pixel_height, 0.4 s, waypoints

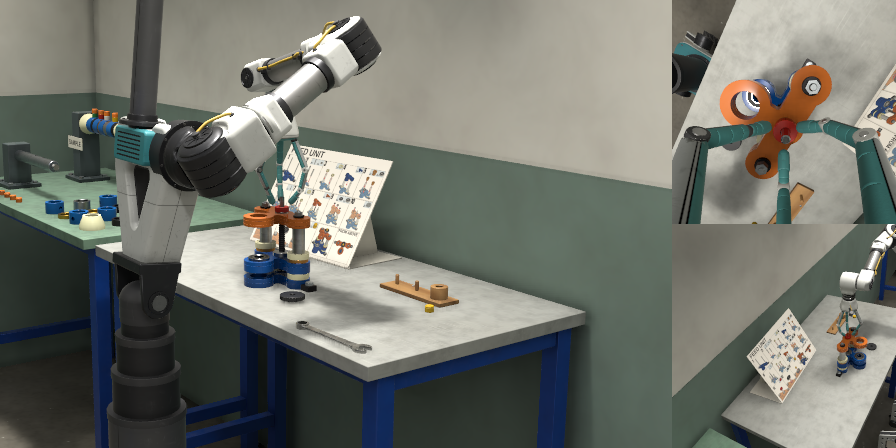R -125 442 2393, 0 100 0, 79 0 61, 36, tips 0 -24 199, 21 13 199, -22 12 199. Base. Camera 644, 0 21 98, 100 -1 0

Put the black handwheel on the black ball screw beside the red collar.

R284179257500500500531t500484500i514508500m488507500 B500500500
